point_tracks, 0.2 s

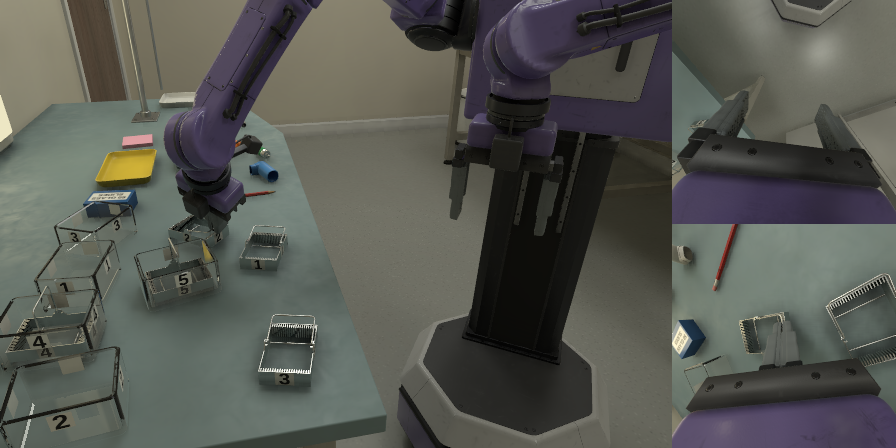R -202 -3 827, -9 53 84, 85 48 -21, 1. L 208 -12 622, 0 88 47, 91 20 -36, 94. Camera 431, 0 -88 -47
0: (208.1, 178.8, 0.726)
1: (212.3, 218.5, 0.829)
2: (222.0, 224.3, 0.825)
10: (512.7, 122.7, 0.565)
11: (543.6, 222.4, 0.602)
12: (452.1, 205.8, 0.643)

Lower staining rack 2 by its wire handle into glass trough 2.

0: (207.0, 175.6, 0.724)
1: (211.6, 215.9, 0.827)
2: (220.9, 221.5, 0.823)
10: (512.6, 122.6, 0.565)
11: (543.4, 222.3, 0.602)
12: (452.0, 205.6, 0.643)
